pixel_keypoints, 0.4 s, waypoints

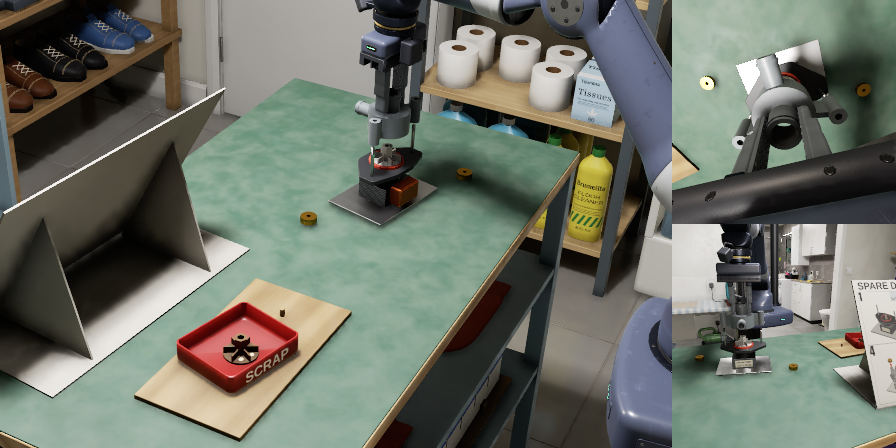R 86 -197 1781, -4 84 54, 64 -39 66, 31. Camera 969, 3 -84 -54

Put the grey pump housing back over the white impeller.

R556222505548330510555324499
